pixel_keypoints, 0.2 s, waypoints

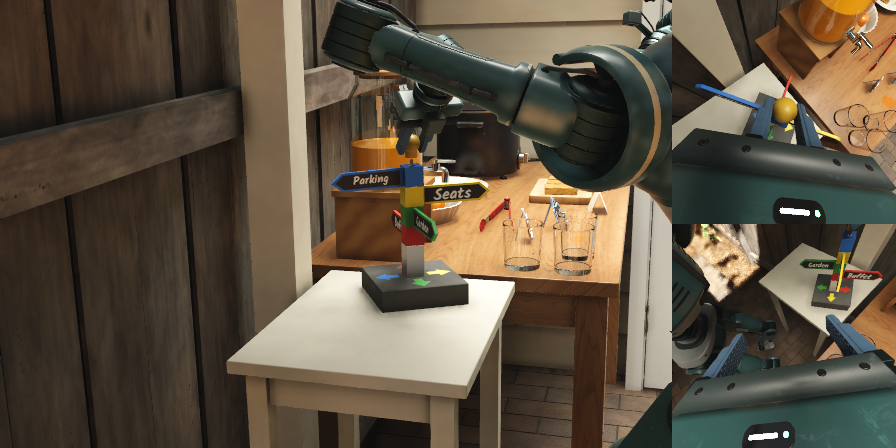R 495 -210 1583, -62 73 -29, -58 -18 80, 110. L 135 -140 1602, -20 60 78, 94 -12 33, 29. Base. Camera 529, -3 -97 -24

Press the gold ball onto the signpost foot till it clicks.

R813252500 L593315501579385498569386504 B500500500
